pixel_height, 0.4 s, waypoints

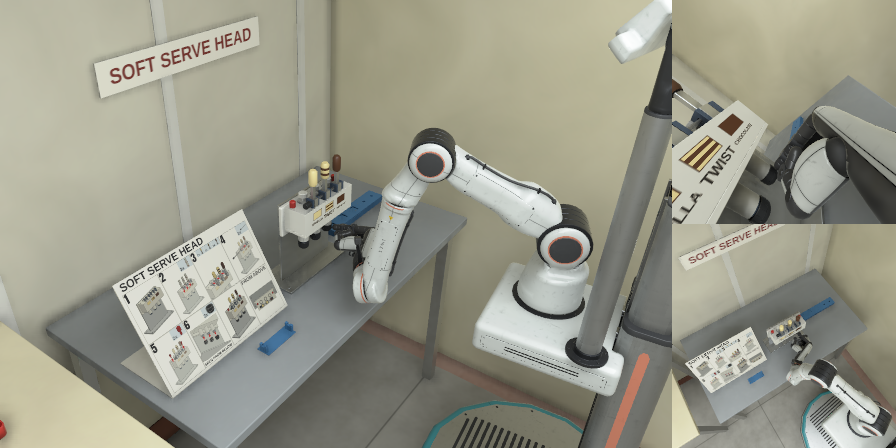R 18 1002 1561, -70 9 71, 71 0 70, 0, tips 30 63 114, 25 68 177, 9 62 106, -14 57 94, -31 55 85. Base. Camera 1128, 1 53 85, 100 -1 0

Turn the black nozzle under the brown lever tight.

R332227126500500500500t501502499i499502501m500500499r500500500l499500501 B500500500
